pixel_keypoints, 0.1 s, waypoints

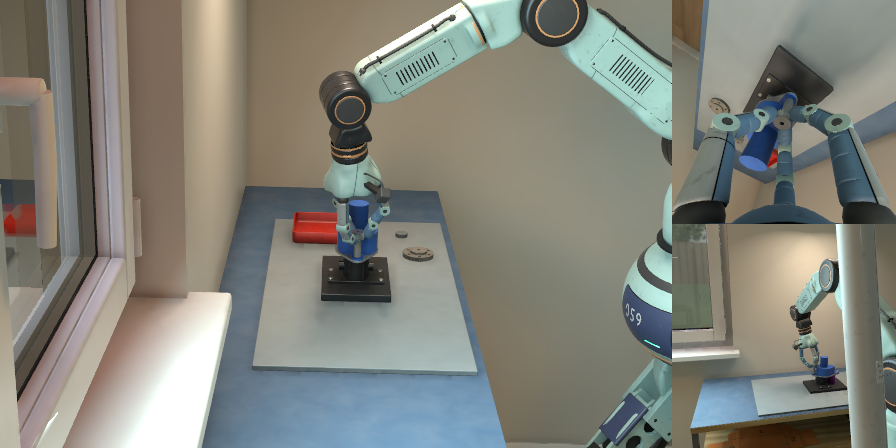R 36 13 1906, 8 83 55, -99 11 -1, 16, tips 0 -18 146, 14 8 146, -12 9 146. Base. Camera 781, 3 -94 -34

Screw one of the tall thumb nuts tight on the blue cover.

R512419501526509499514511501t500500500i499500500m500499499 B500500500
